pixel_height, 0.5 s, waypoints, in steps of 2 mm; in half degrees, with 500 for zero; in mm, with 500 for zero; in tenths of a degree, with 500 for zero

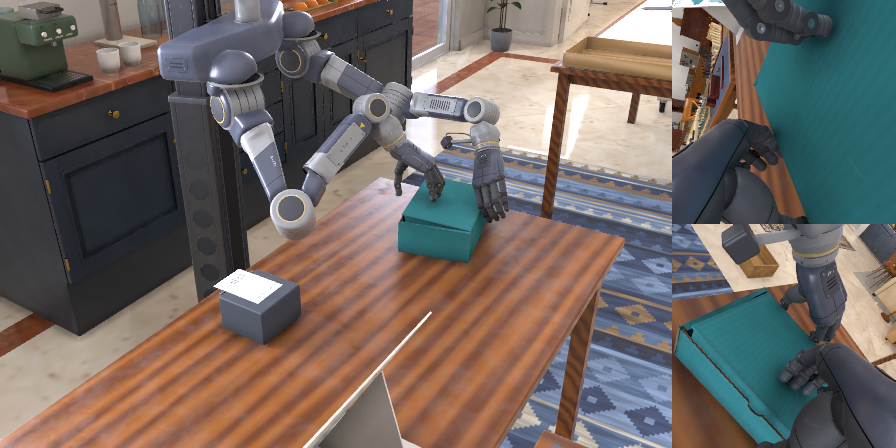R 173 731 1504, -3 100 1, 99 3 -12, 65, tips 14 6 124, 21 87 125, 4 87 125, -13 87 122, -27 88 109. L 360 773 1487, 39 91 -16, 40 -1 92, 65, tips 15 -7 125, 21 -87 125, 4 -87 125, -13 -87 122, -28 -89 109. Base. Camera 1596, -1 48 88, 100 3 0

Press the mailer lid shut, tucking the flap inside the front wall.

R412196425500500508499t500500500i500500500m500500500r500500500l500501500 L495208411500500500499t500500500i500500500m500500501r500500500l500500500 B500500500
